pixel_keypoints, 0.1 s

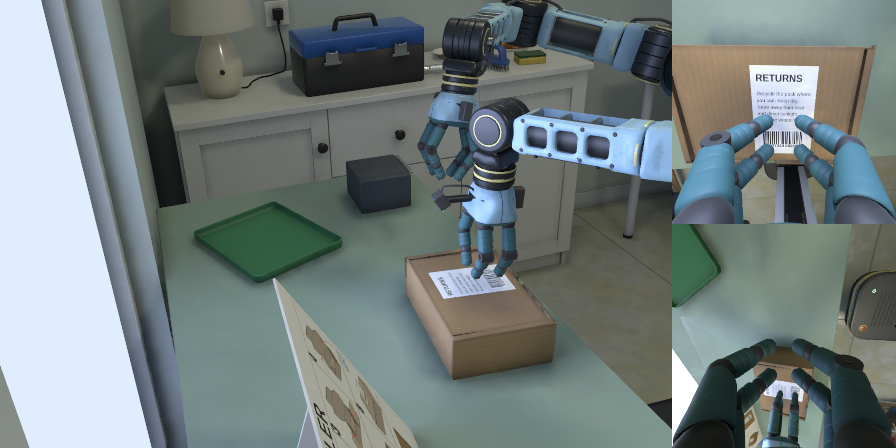R 191 -94 1218, -11 96 26, 97 5 24, 15, tips 19 -16 131, 19 16 131, -19 16 131, -19 -16 131. L 226 59 1076, -1 89 45, -20 -45 87, 22, tips 19 19 131, 19 -19 131, -19 -19 131, -19 19 131. Base. Camera 661, -6 -88 -46

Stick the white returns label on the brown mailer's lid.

R619315500600417500617419499t500500500i500500500m500500500r500500500 L654465507641561505650579509t500500500i500500500m500500500r500500501 B500500500
